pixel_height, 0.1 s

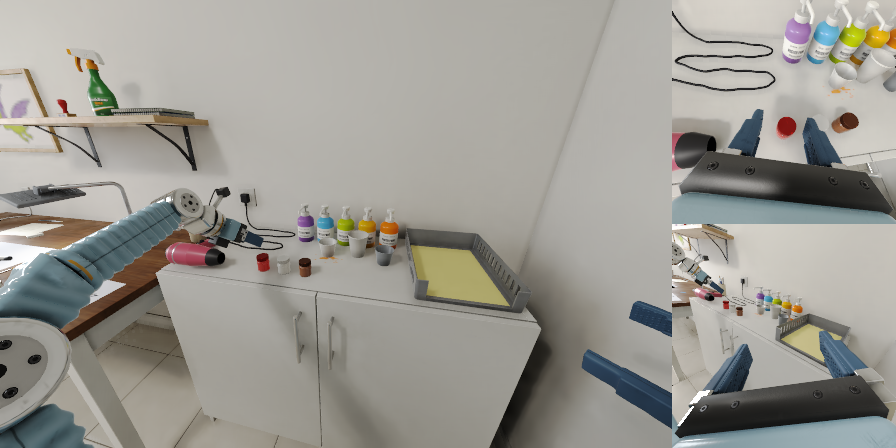R 340 223 196, -39 7 92, 86 -34 39, 94. L -254 284 601, 35 64 68, 89 -1 -45, 57. Camera 397, 0 36 93, 100 0 0

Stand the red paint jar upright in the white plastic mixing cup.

R623339174500500500500 L259238108500500500500
